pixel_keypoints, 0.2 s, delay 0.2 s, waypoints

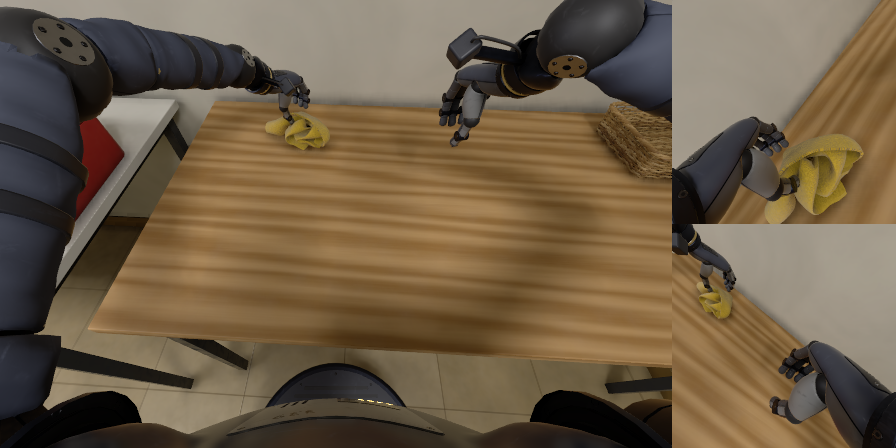R 201 -166 471, -6 52 85, -5 -86 51, 36, tips 15 21 124, 21 72 125, 4 72 125, -12 72 121, -28 75 110. L -102 -299 717, 11 40 91, -51 81 -29, 45, tips 15 -17 124, 21 -77 125, 4 -77 125, -13 -77 122, -28 -80 110. Base. Head 0 55. Camera 493, 0 -57 -82

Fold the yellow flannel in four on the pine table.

R651250497619375496609339501t500500500l500500500 L446270502453344502465322500t500494500i500502500m500501500r500506500l500506500 B500500500 E500499
